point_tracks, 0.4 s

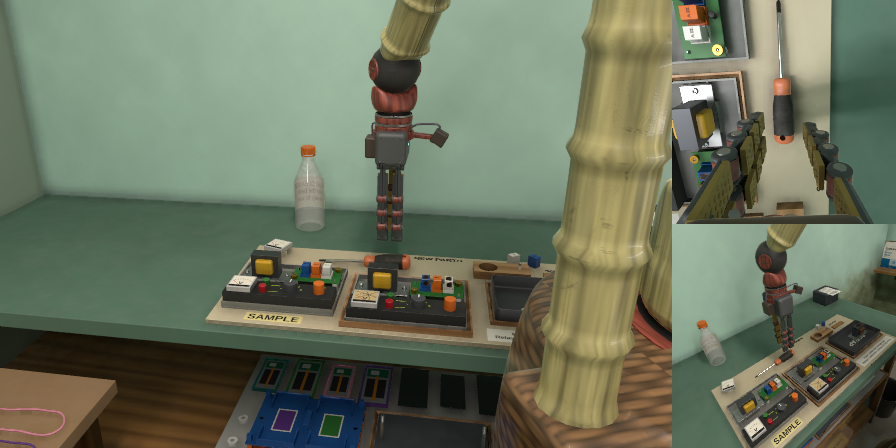R 100 1 1065, 1 93 37, 19 -36 91, 38. Base. Camera 1375, -1 -93 -37
0: (391.6, 159.8, 1.020)
1: (388.4, 229.7, 1.038)
2: (391.8, 218.0, 1.091)
base: (0.000, 0.000, 0.000)

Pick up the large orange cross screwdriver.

0: (391.5, 165.0, 1.024)
1: (388.3, 234.5, 1.041)
2: (391.6, 222.6, 1.094)
